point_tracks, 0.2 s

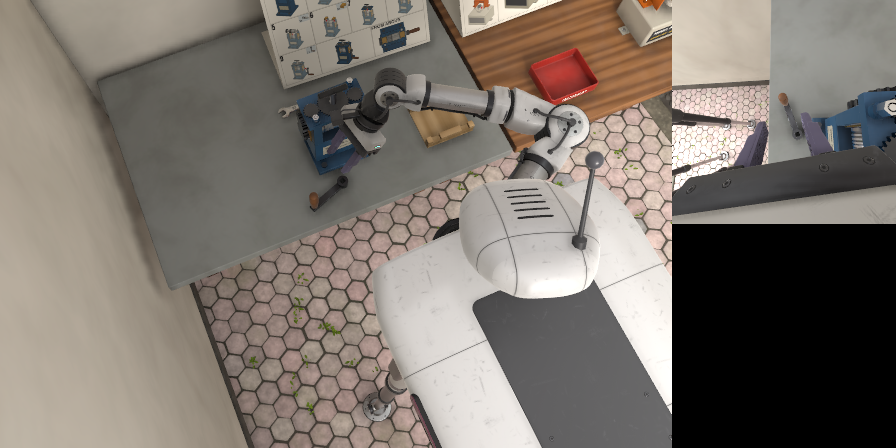R 9 -148 1537, -45 57 69, -56 -78 28, 47. Base. Camera 1587, -1 -34 -94
0: (364.5, 121.7, 1.454)
1: (347.2, 168.7, 1.527)
2: (330.6, 146.4, 1.546)
base: (0.000, 0.000, 0.000)

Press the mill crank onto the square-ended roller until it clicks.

0: (372.1, 135.2, 1.508)
1: (348.3, 179.3, 1.573)
2: (334.6, 156.2, 1.593)
